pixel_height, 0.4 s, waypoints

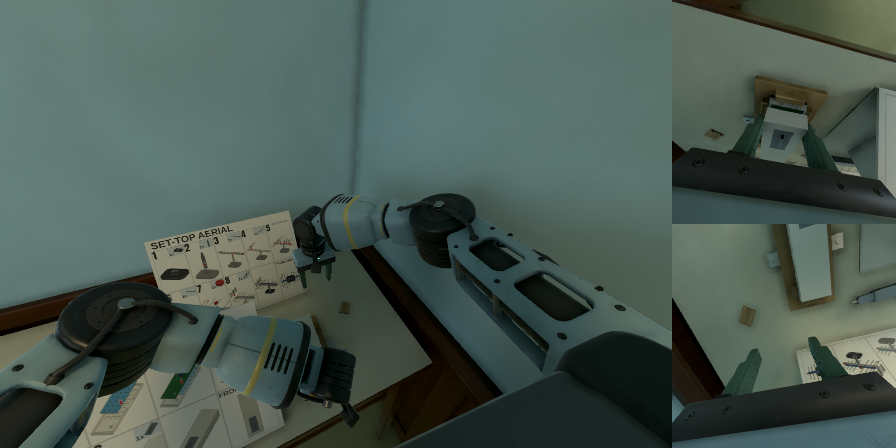R -60 524 469, 1 100 1, -92 1 -39, 66. L -44 613 258, -19 89 41, -92 -1 -39, 51. Base. Camera 667, 0 56 83, 100 0 0

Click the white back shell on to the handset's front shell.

R315279143 L318369047499500500490 B500500500
